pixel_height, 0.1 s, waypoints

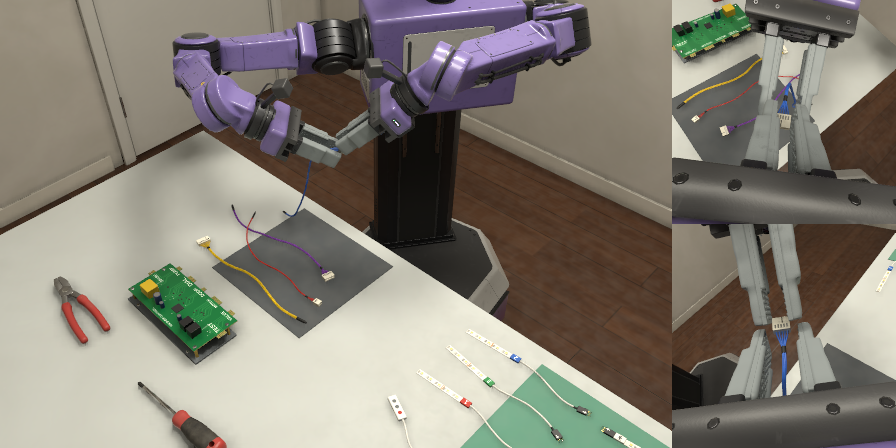R -36 720 1004, 87 48 -3, -4 0 -100, 27. L -11 697 1003, -78 63 2, 3 0 100, 14. Camera 931, -3 66 75, 100 4 0

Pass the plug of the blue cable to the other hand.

R333151210499499500500 L345140233500500500486
